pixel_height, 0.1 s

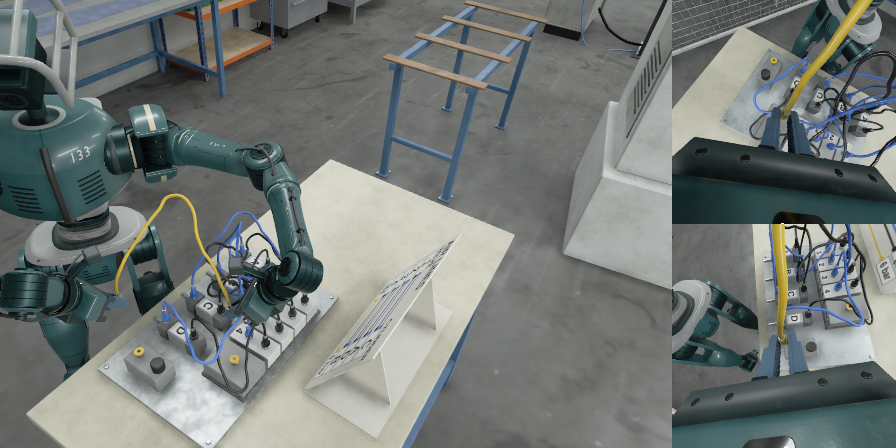R -379 775 626, 31 76 57, 88 -1 -47, 12. L -151 781 618, -63 75 19, 27 -1 96, 11. Base. Camera 1038, 4 66 75, 100 -6 0

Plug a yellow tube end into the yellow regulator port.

R123317205500500500489 L234326199500500500489 B500500500
